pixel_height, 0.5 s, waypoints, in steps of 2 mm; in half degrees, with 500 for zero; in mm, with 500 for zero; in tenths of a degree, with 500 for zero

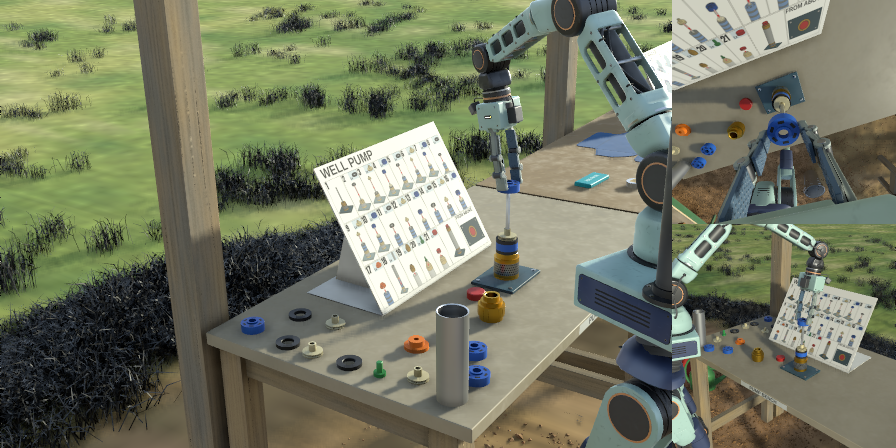R 374 601 1863, 14 98 -14, 67 1 74, 51. Base. Camera 1656, -2 35 94, 100 4 0

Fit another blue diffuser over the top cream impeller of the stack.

R507202497500500500491 B500500500
